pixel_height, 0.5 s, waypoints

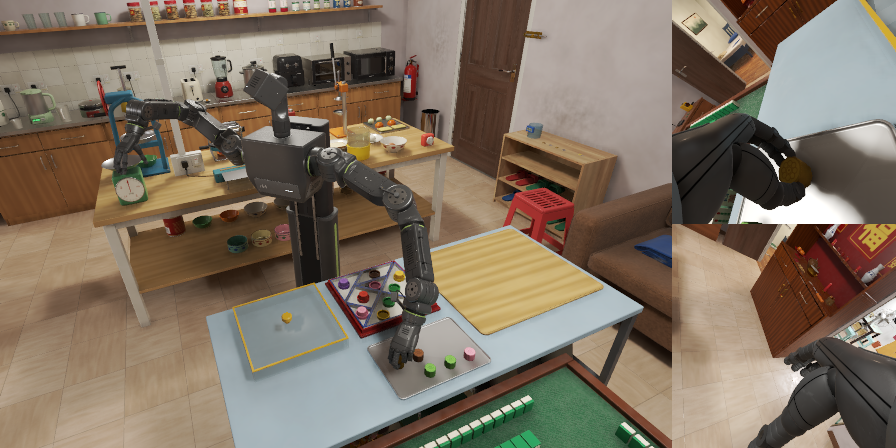R -746 534 1373, 0 100 0, -44 0 -90, 81, tips 13 -10 103, 18 89 104, 3 90 105, -11 90 102, -24 88 86. L 135 900 787, 0 100 0, 57 0 82, 25, tips 12 -18 105, 21 -56 106, 5 -57 105, -8 -33 53, -18 -33 48. Base. Camera 934, -2 50 86, 100 4 0

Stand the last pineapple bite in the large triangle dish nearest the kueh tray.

R134166400500500500500 L396341071500500500486t500493499i499504499m500503499r500499497l500499497 B500500500
